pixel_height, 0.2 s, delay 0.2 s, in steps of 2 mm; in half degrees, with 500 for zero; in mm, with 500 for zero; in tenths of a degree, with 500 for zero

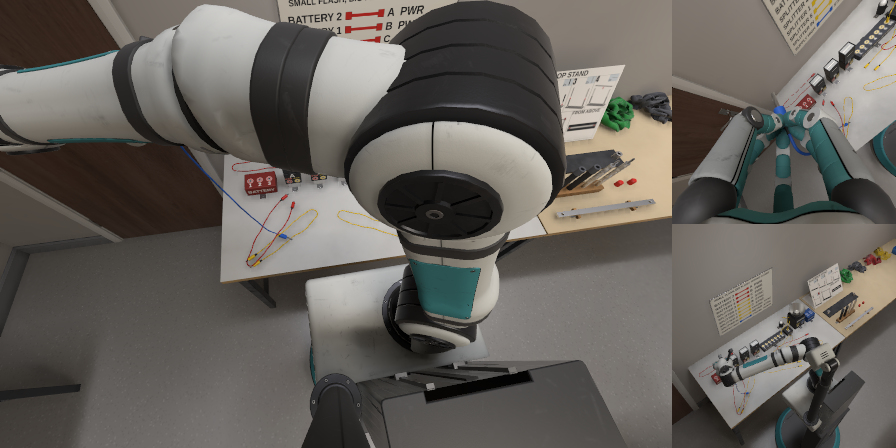R -299 361 416, 8 64 76, -7 77 -64, 6, tips 0 -9 144, 10 -4 145, 8 9 145, -8 9 144, -10 -3 145. Base. Camera 1741, 0 89 45, 100 0 0

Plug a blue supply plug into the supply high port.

R160088710502500508513t500520485i470510473m479474473r520475474l530510473
